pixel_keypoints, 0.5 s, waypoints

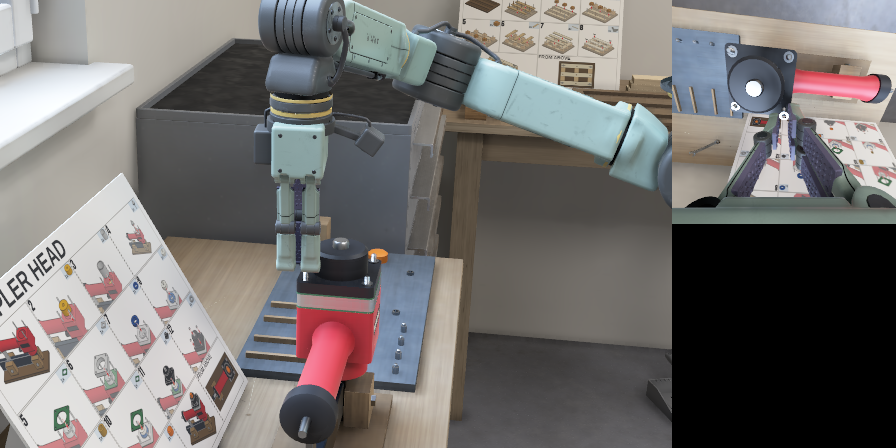R -39 30 1125, -3 94 34, -5 34 -94, 10. Base. Camera 628, 3 -94 -34

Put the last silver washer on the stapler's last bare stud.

R466383502465539498463550505 B500500500
